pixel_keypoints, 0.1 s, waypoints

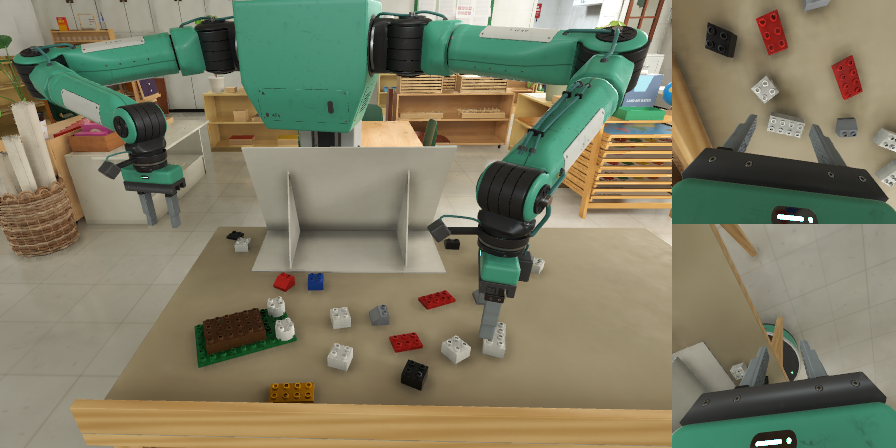R -371 -8 837, 1 89 45, -98 -9 20, 46. L 239 141 619, 1 89 45, 30 -43 85, 78. Base. Camera 1211, -1 -89 -45

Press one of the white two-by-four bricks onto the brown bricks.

R316414500342495500315491500 L676539501661610500660666503 B500500500
